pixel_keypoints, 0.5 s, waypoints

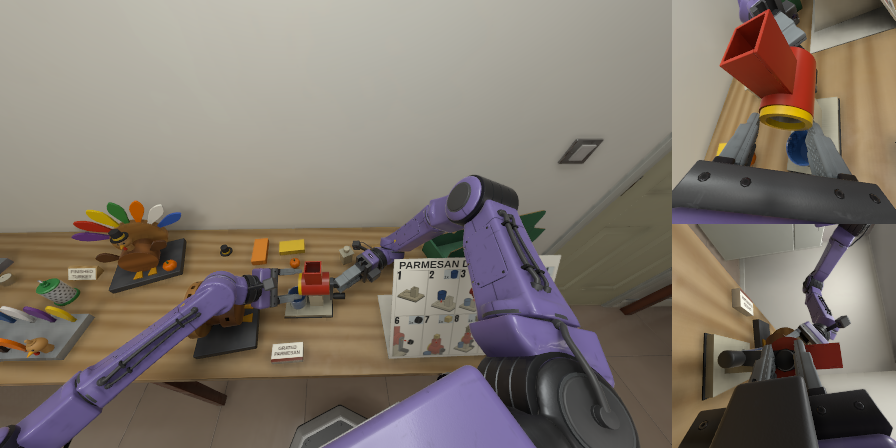R 13 172 640, -80 46 -38, 0 -64 -76, 26. L -115 172 641, 69 10 71, 2 99 -16, 59. Base. Camera 1547, 0 -71 -71

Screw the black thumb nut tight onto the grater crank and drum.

R534563524504591481504584522 L421612503460604522459571481 B500500500
